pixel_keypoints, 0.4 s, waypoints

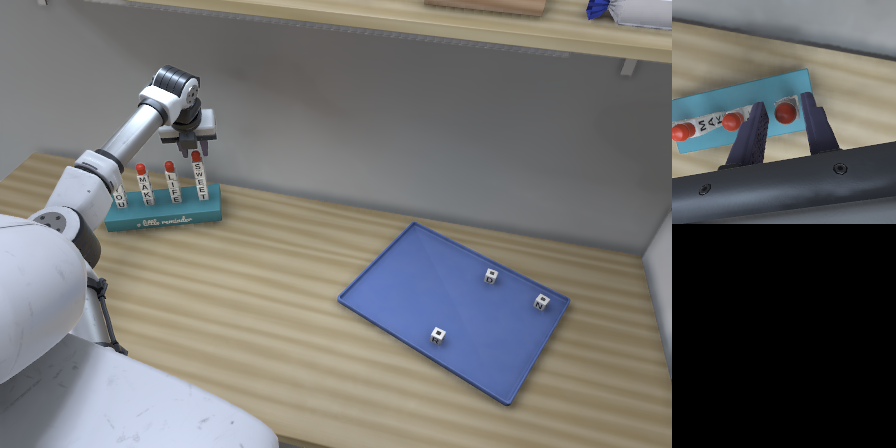R -312 -162 1189, -8 39 92, 99 -10 13, 32. Base. Camera 867, 2 -73 -68

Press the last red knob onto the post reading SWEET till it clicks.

R349333489346383490370380491
